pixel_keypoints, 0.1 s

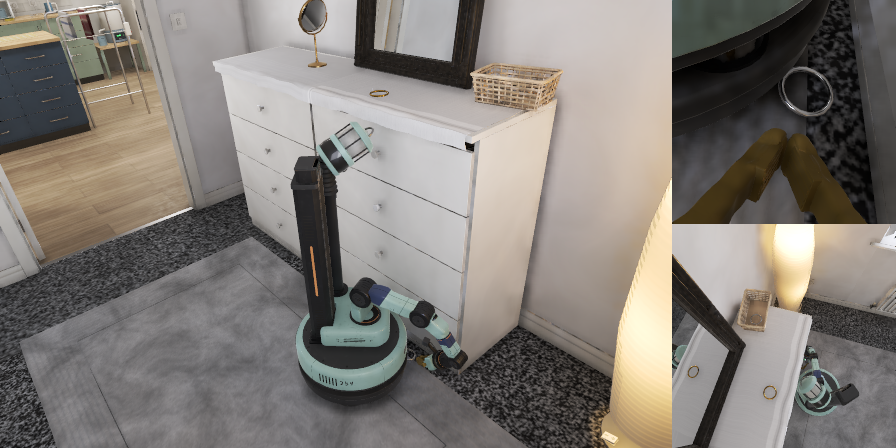R 329 526 1812, -40 27 87, 84 -28 47, 0. Camera 1495, -7 -85 -52

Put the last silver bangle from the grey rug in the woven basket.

R601700510581699511585697511
